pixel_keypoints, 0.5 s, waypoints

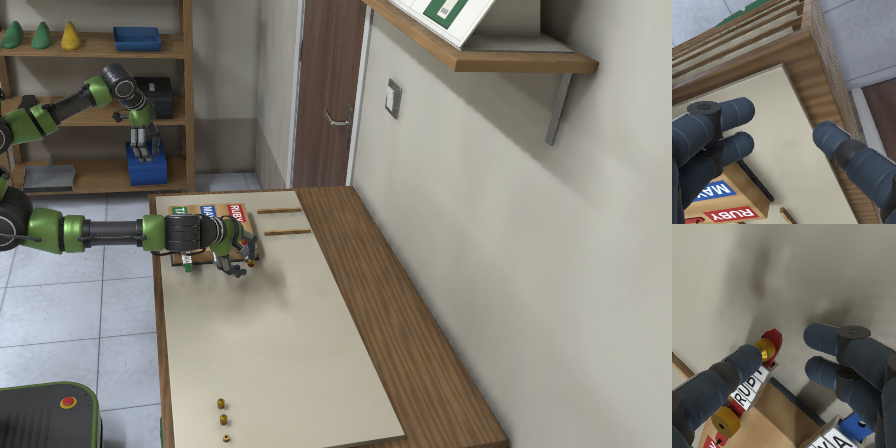R -220 92 1552, 27 56 78, -61 73 -31, 25, tips 0 -22 146, 12 20 146, -12 20 147. L -533 -200 1849, 11 92 39, 24 -40 88, 35, tips 0 26 146, 12 -26 147, -12 -25 146. Base. Camera 957, 10 -86 -51

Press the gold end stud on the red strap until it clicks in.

R387529506411559505402576507t500502499i500500500m500500500 L306334500321389502309400498t500500500i500500500m500500500 B500500500
